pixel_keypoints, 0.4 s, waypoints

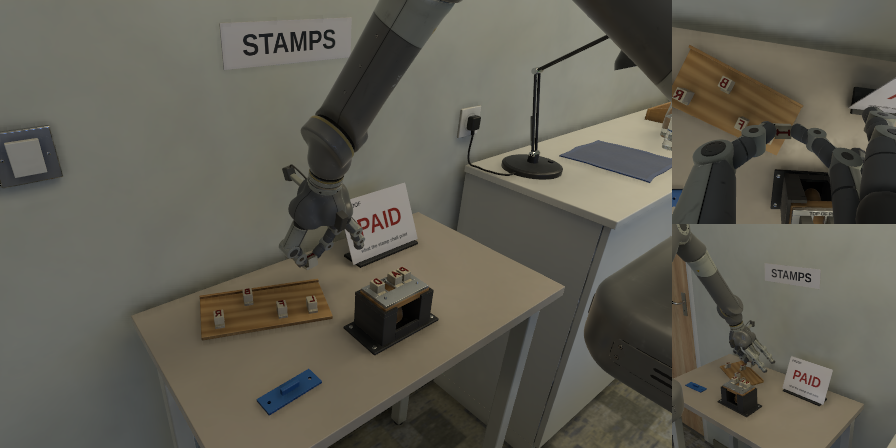R -49 56 921, -17 70 69, 76 -35 54, 18, tips 0 -22 176, 30 104 172, 0 18 178, -30 103 173. Base. Camera 599, 2 -88 -47

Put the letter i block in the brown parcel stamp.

R514461482495542470499532468t500505498i500495503m500492497r500492504 B500500500
